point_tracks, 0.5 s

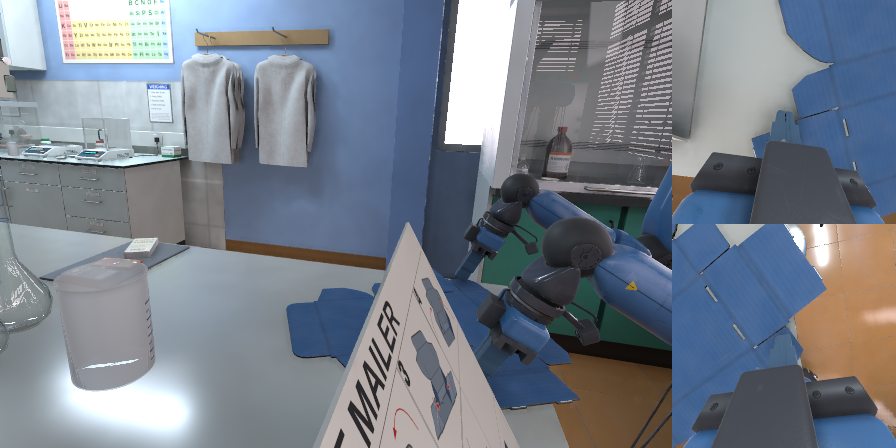R 294 116 913, -43 83 34, 25 -25 94, 0. L 198 214 560, -44 83 34, 25 -25 93, 0. Base. Camera 1167, 3 -96 -26
0: (491.1, 230.1, 0.872)
1: (461.9, 274.5, 0.904)
2: (461.4, 271.3, 0.922)
10: (524.4, 309.5, 0.519)
11: (473.2, 369.3, 0.569)
12: (474.3, 377.8, 0.551)
base: (0.000, 0.000, 0.000)

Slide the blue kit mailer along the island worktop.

0: (454.0, 217.7, 0.874)
1: (430.0, 265.3, 0.897)
2: (428.6, 262.0, 0.917)
10: (523.5, 310.0, 0.520)
11: (472.4, 368.7, 0.572)
12: (473.7, 379.3, 0.549)
